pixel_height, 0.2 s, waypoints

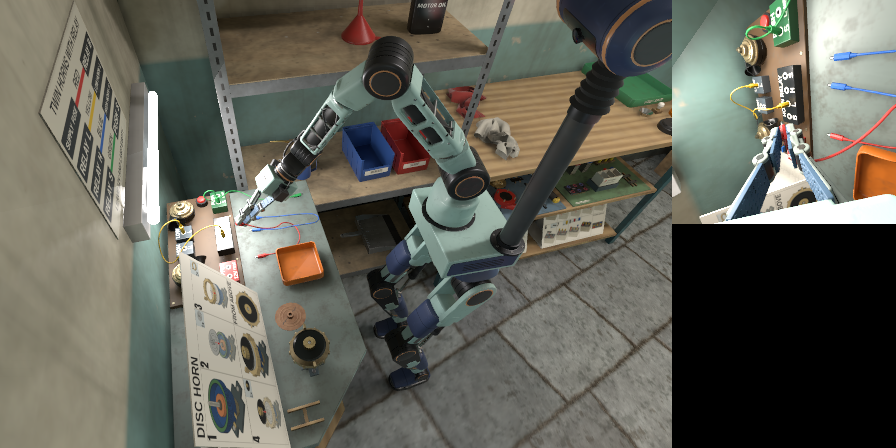R -237 882 761, -65 71 -27, 62 71 34, 11. Base. Camera 1017, 3 76 65, 100 -4 0

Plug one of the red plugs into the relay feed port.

R239217142477527491494
